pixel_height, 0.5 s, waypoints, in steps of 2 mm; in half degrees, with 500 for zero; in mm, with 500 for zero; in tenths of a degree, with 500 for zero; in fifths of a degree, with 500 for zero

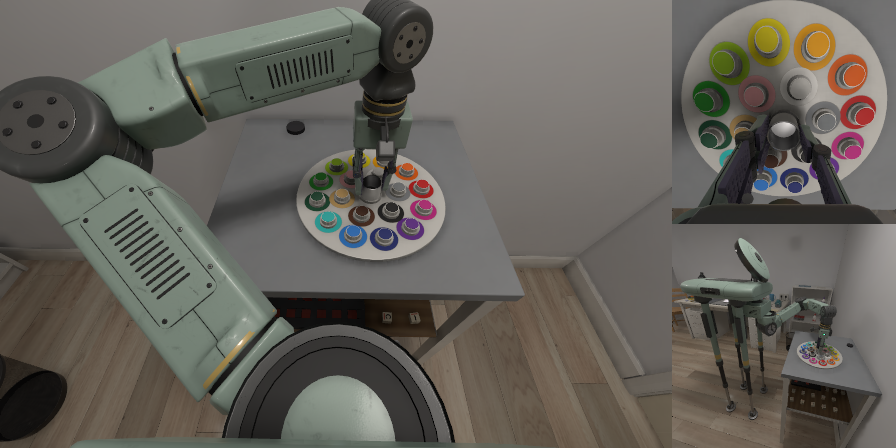R 70 373 385, 0 100 0, 100 0 -2, 38. Base. Head 1 53. Camera 1225, 0 80 60, 100 0 0

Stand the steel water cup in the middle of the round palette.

R371182423500500500521 B500500500 E499500
